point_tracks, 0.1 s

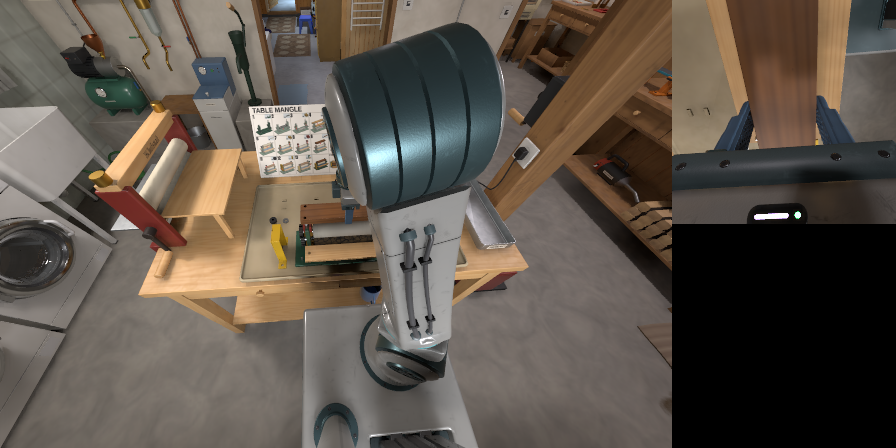R 34 -38 677, -1 58 81, 8 81 -58, 59. Base. Camera 741, 0 -59 -81
0: (348.3, 181.0, 0.579)
1: (344.8, 200.4, 0.700)
2: (347.6, 220.8, 0.654)
base: (0.000, 0.000, 0.000)

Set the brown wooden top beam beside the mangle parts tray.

0: (348.5, 179.6, 0.575)
1: (345.1, 200.6, 0.693)
2: (347.6, 218.5, 0.652)
